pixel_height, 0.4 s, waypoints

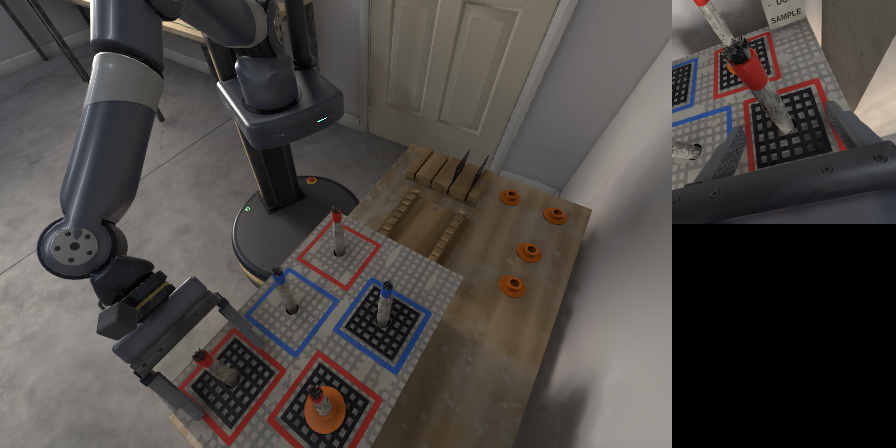R -169 428 99, 61 64 -46, -60 0 -80, 92. Base. Camera 609, -5 79 61, 100 6 0

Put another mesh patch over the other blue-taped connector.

R198328243497498505503 B500500500
